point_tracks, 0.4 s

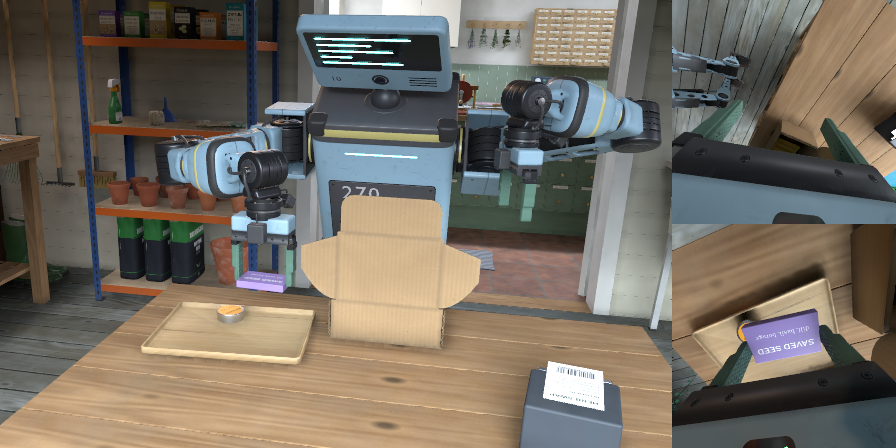R -137 101 1200, -2 97 25, 97 8 -23, 93. L 350 -34 1234, -3 96 28, 9 28 -96, 110. Camera 513, 3 -96 -26
0: (262.6, 214.7, 1.169)
1: (235.7, 272.7, 1.213)
2: (291.3, 278.6, 1.186)
10: (519.9, 145.1, 1.200)
11: (525.6, 214.7, 1.171)
12: (501.9, 197.8, 1.296)

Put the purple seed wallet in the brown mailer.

0: (315.0, 206.4, 1.181)
1: (286.9, 264.3, 1.223)
2: (342.3, 269.4, 1.201)
10: (520.1, 145.3, 1.200)
11: (525.8, 214.9, 1.171)
12: (502.0, 198.0, 1.295)
